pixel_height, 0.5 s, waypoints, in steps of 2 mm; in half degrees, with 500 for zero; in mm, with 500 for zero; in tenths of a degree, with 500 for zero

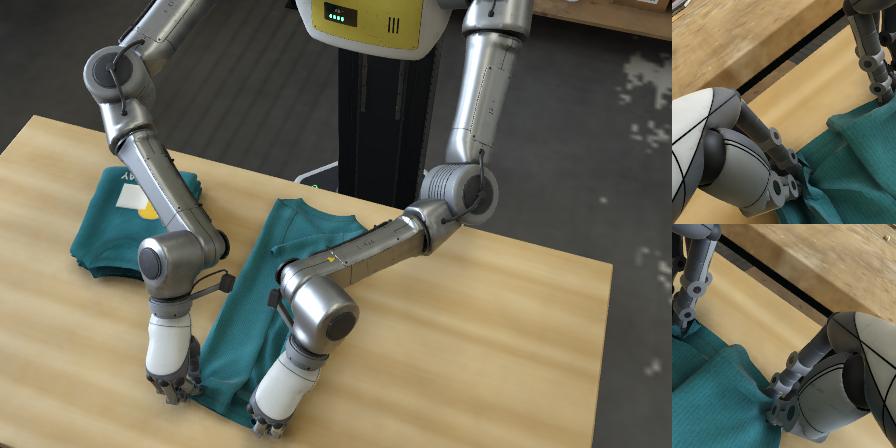R -236 1088 480, 12 99 -4, -20 -2 -98, 1, tips 17 41 134, 26 56 136, 5 59 135, -11 51 132. L -109 1089 432, -12 99 4, 52 3 85, 0, tips 17 -41 135, 26 -56 136, 8 -58 135, -11 -51 131. Base. Camera 1908, 0 80 60, 100 0 0

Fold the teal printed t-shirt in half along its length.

R191382415501500500499t506541478i493476488m500487494r500501500 L269410415500500500500t506458478i493526487m498511494r500499500 B500500500
